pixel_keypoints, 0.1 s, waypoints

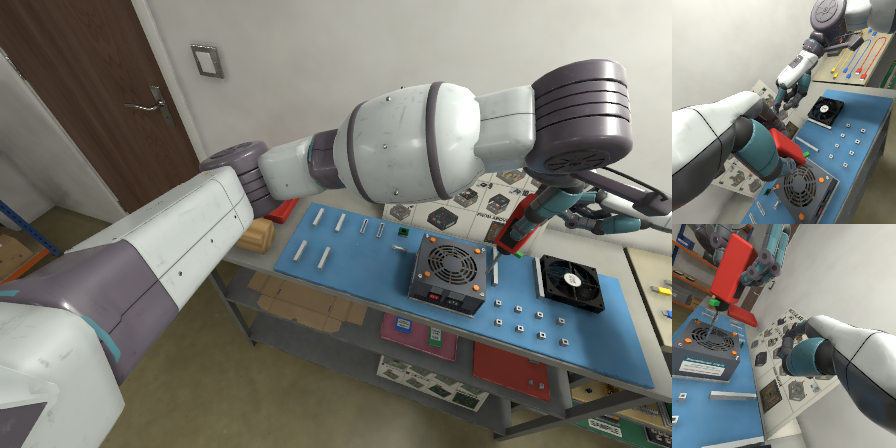R 493 2 627, -34 34 88, -63 -77 5, 0, tips 44 96 117, 40 136 149, 7 50 80. L 330 -3 495, -2 64 77, -77 49 -42, 36, tips 21 -28 153, 30 -85 154, 6 -85 155. Base. Head 14 48. Camera 1517, 0 -67 -75

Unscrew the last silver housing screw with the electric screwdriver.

R793468505728506504722496504t500500500i500500501m500500500 L737438466684529475697510465t503471492i500518495m500511496 B500500500
